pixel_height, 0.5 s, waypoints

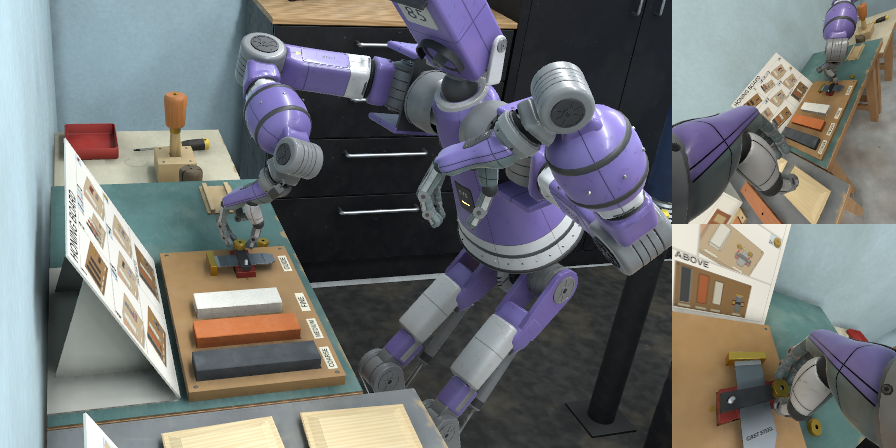R -117 778 1421, 0 100 0, -92 0 39, 23, tips 10 27 123, 25 63 124, 5 65 124, -10 43 56. L 211 494 1024, 0 100 0, 95 0 -30, 30, tips 15 -24 124, 21 -69 126, 4 -69 125, -12 -70 122. Base. Camera 834, 4 45 89, 100 -9 0

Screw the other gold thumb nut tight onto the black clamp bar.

R239233071500499500515t504494501i499510501m501507501r500497510 L455215340500500500501t500500500i500500500m500500500r500500500 B500500500
